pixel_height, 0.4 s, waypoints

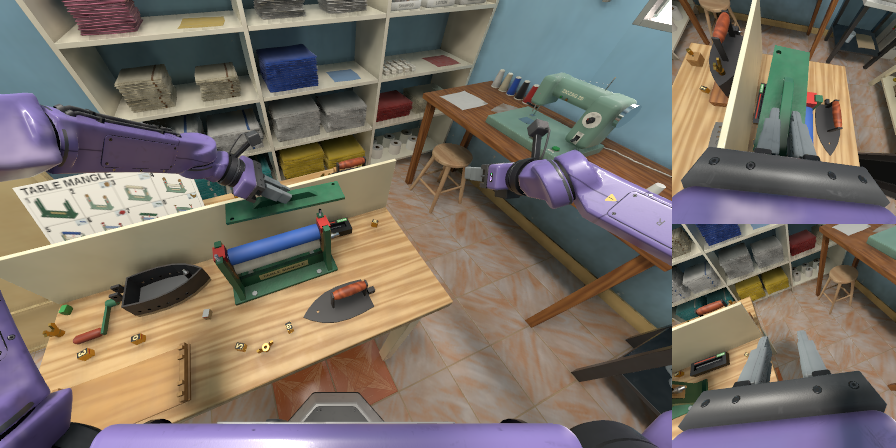R 349 379 478, -9 57 82, 99 0 11, 38. L -130 428 452, 69 69 21, 30 -1 -95, 16. Base. Head 0 50. Camera 704, 0 77 64, 100 0 0

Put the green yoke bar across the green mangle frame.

R479172325500500500500 L283193278500500500485 B437498539
